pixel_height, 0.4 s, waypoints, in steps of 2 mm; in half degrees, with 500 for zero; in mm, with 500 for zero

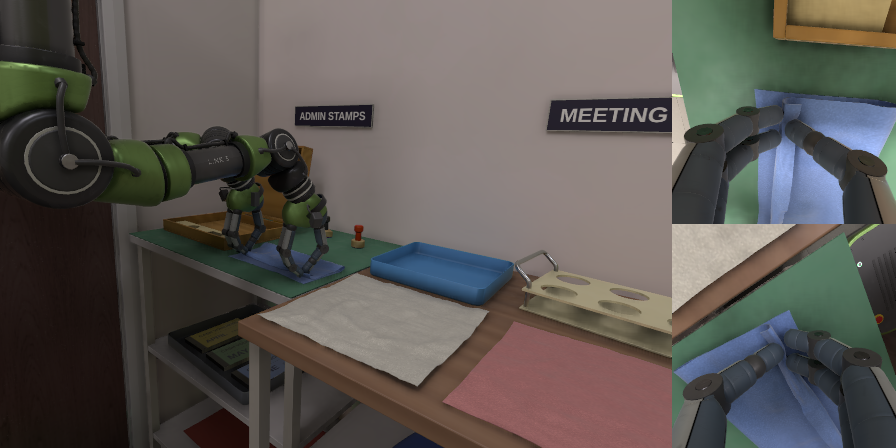R -56 249 729, -2 100 -1, -90 -2 -43, 1, tips 0 -9 144, 12 9 145, -12 9 145. L -202 248 858, -1 100 -2, 64 2 77, 2, tips 0 10 143, 12 -9 145, -12 -9 145. Camera 1052, 1 21 98, 100 -5 0

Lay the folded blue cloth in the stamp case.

R294267403500500500525t500487502i500512502m500513502 L235246404500500500525t500513503i500488502m500488502
